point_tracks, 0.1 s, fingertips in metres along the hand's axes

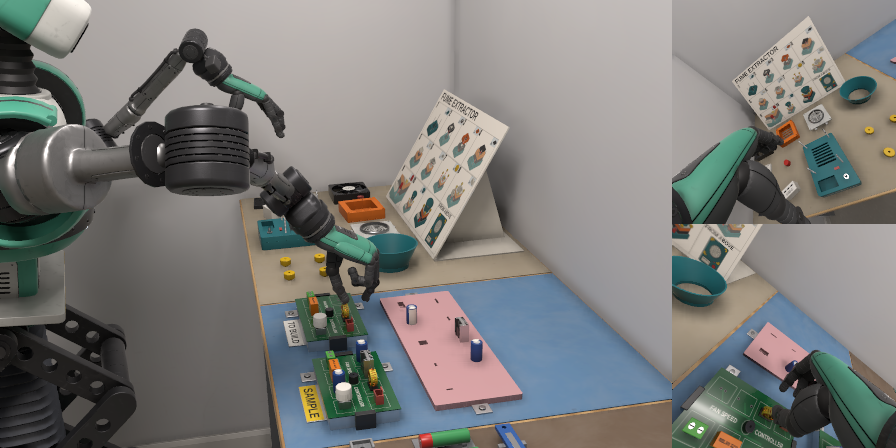R 32 118 1295, 4 94 35, 99 -9 13, 9, tips 13 29 124, 15 64 125, 7 43 73, -10 40 65, -22 39 58. L -176 -189 1660, 4 94 35, -95 15 -28, 96, tips 15 12 123, 21 -106 124, 4 -106 125, -13 -107 122, -28 -104 102. Base. Camera 622, -4 -94 -35
0: (351.7, 226.4, 1.254)
1: (345.5, 294.8, 1.294)
2: (362.8, 293.0, 1.297)
3 thumb: (0.013, 0.029, 0.124)
4 index: (0.015, 0.064, 0.125)
5 middle: (0.007, 0.043, 0.073)
6 ring: (-0.010, 0.040, 0.065)
7 little: (-0.022, 0.039, 0.058)
10: (247.8, 77.8, 1.618)
11: (225.6, 137.5, 1.643)
12: (278.9, 131.1, 1.676)
13 thumb: (0.015, 0.012, 0.123)
14 index: (0.021, -0.106, 0.124)
15 middle: (0.004, -0.106, 0.125)
16 ring: (-0.013, -0.107, 0.122)
17 little: (-0.028, -0.104, 0.102)
base: (0.000, 0.000, 0.000)

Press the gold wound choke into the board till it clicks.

0: (352.5, 236.1, 1.258)
1: (346.1, 304.2, 1.297)
2: (363.4, 302.4, 1.301)
3 thumb: (0.015, 0.030, 0.124)
4 index: (0.015, 0.065, 0.125)
5 middle: (0.006, 0.044, 0.074)
6 ring: (-0.010, 0.040, 0.066)
7 little: (-0.021, 0.039, 0.059)
10: (249.2, 78.2, 1.619)
11: (226.8, 137.8, 1.643)
12: (280.1, 131.5, 1.676)
